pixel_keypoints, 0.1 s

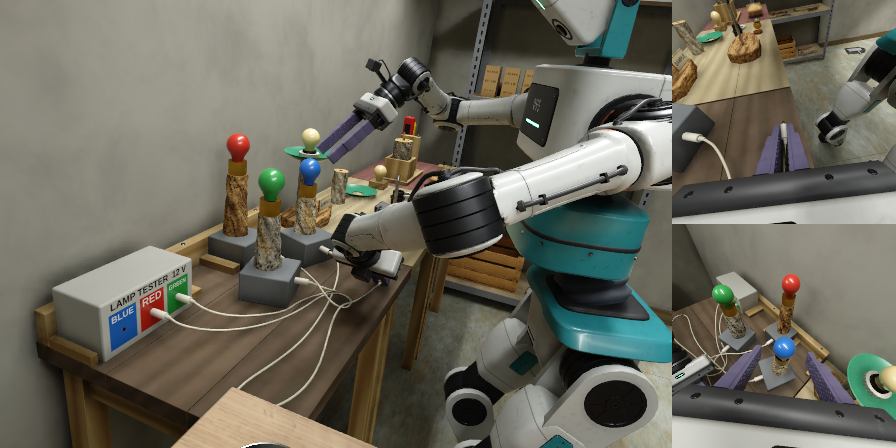R -17 -165 1055, -75 66 4, -28 -37 89, 82. L 102 120 1023, 28 39 88, 89 25 -39, 11. Base. Camera 1239, 10 -93 -35

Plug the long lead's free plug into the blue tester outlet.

R531338500 L532538478547567484538564479 B500500500
